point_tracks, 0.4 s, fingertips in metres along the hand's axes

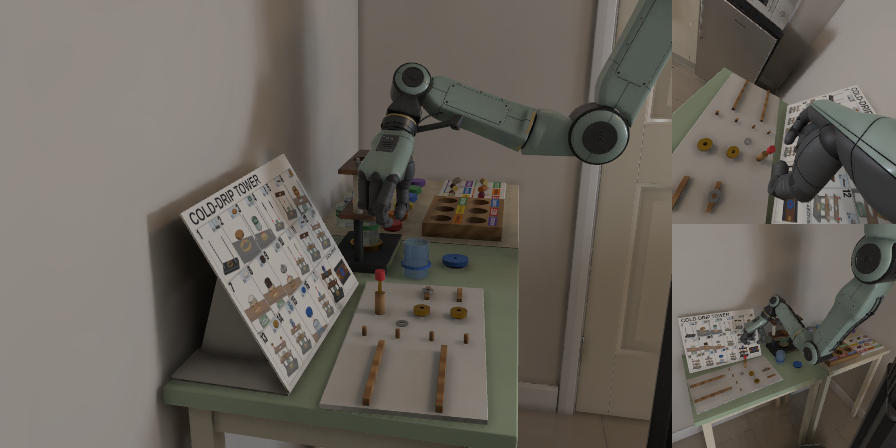R 100 0 1202, 0 95 30, -46 27 -85, 19, tips 22 29 129, 23 81 130, 8 53 90, -13 48 80. Base. Camera 529, -1 -95 -30
0: (392.0, 156.9, 1.166)
1: (394.8, 220.0, 1.218)
2: (386.3, 225.7, 1.185)
3 thumb: (0.022, 0.029, 0.129)
4 index: (0.023, 0.081, 0.130)
5 middle: (0.008, 0.053, 0.090)
6 ring: (-0.013, 0.048, 0.080)
base: (0.000, 0.000, 0.000)

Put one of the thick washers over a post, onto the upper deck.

0: (397.3, 193.0, 1.132)
1: (397.2, 256.4, 1.184)
2: (394.8, 263.5, 1.149)
3 thumb: (0.023, 0.031, 0.128)
4 index: (0.023, 0.081, 0.131)
5 middle: (0.009, 0.053, 0.090)
6 ring: (-0.013, 0.048, 0.079)
